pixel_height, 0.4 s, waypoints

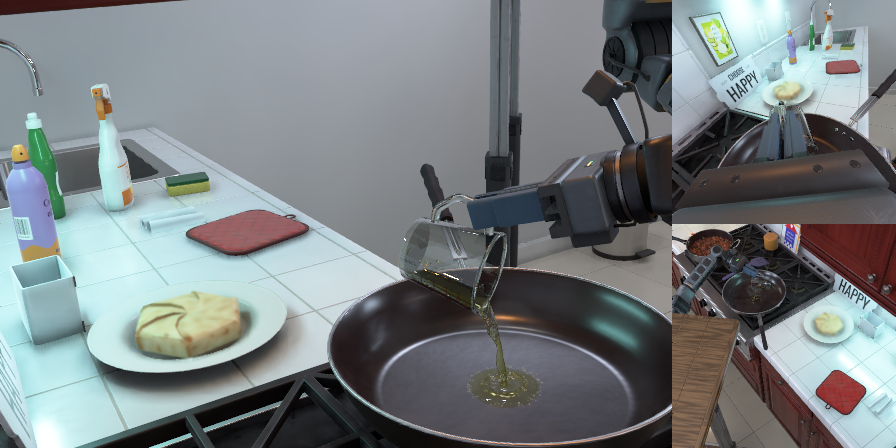R 132 234 668, -82 29 50, 52 0 85, 9. Camera 471, -2 34 94, 100 6 0

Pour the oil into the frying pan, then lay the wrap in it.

R518217234518500530492
